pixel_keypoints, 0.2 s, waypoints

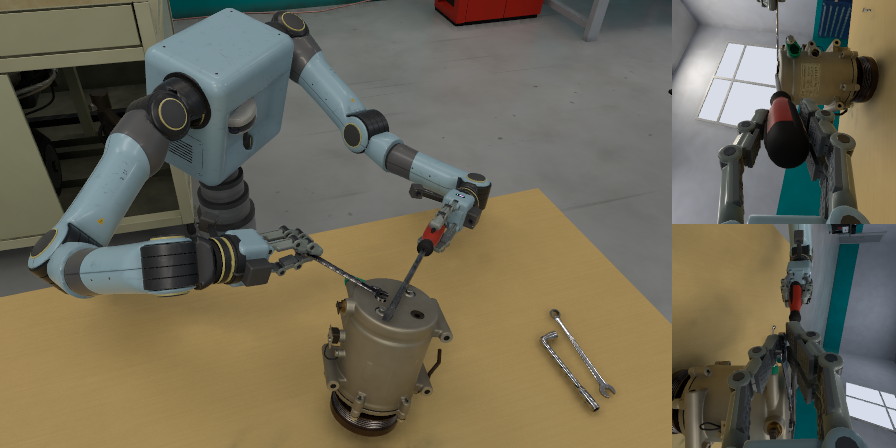R -41 41 856, 74 -6 67, 31 -85 -42, 5. L 175 19 996, -50 37 -78, -16 84 51, 30. Camera 824, 1 -76 -65

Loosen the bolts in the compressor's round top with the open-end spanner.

R416544517478541514482525517 L617479500594521492597507507
